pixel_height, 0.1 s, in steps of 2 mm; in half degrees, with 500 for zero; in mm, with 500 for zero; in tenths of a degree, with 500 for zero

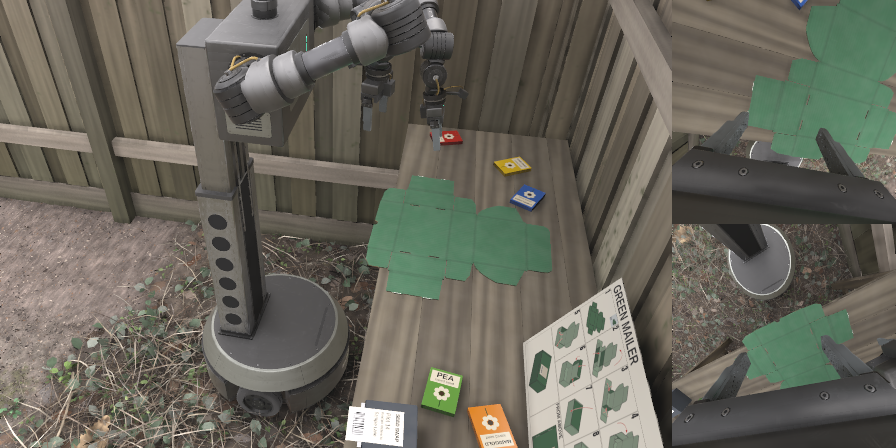R 113 803 1401, 0 100 1, 43 -1 90, 99. L 320 957 1531, 16 97 -17, -20 -14 -97, 94. Base. Camera 1948, 0 65 76, 100 -1 0

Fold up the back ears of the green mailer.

R384132557501539500494 L442146487502501503492 B500500500
